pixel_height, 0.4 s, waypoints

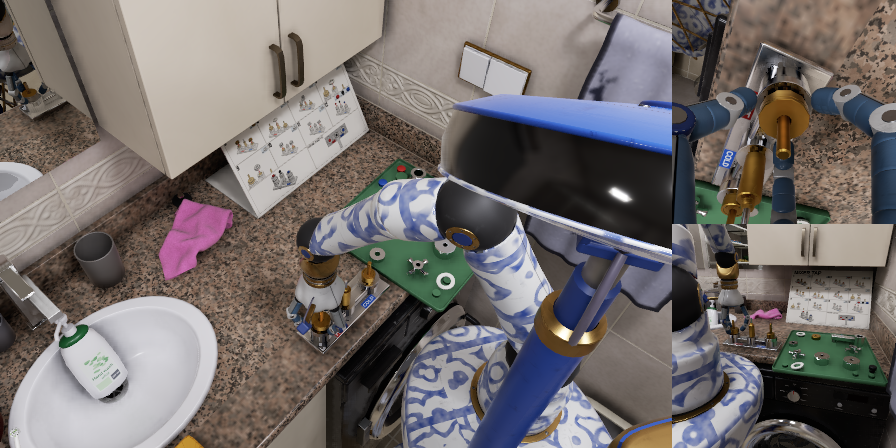R -18 1004 586, 0 100 0, -68 0 73, 46, tips 0 -31 147, 27 16 146, -27 15 147. Base. Camera 1071, 1 77 64, 100 -1 0

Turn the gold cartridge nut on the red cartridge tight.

R320318066500500500489t500507500i496498500m505497500 B500500500
